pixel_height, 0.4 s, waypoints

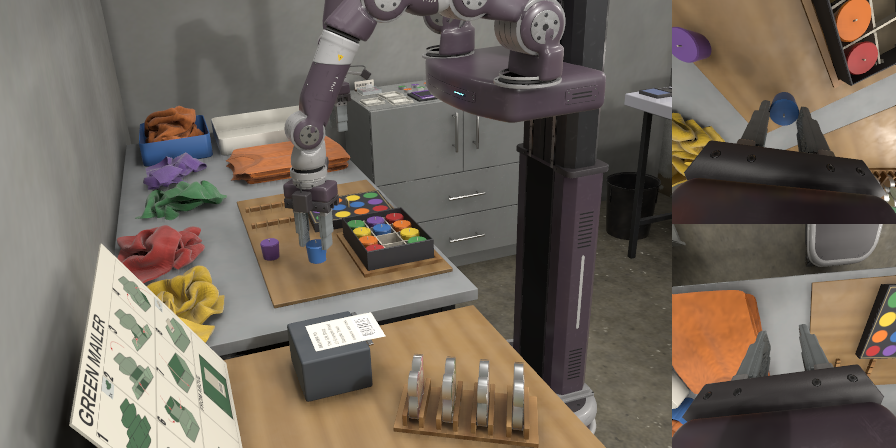R -31 476 1766, 0 100 -1, 36 -1 -93, 42. L -84 540 1152, 0 100 0, 90 0 -44, 39. Base. Camera 634, -3 40 91, 100 8 0

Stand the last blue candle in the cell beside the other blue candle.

R338124158 L351216118500454499490 B500500500
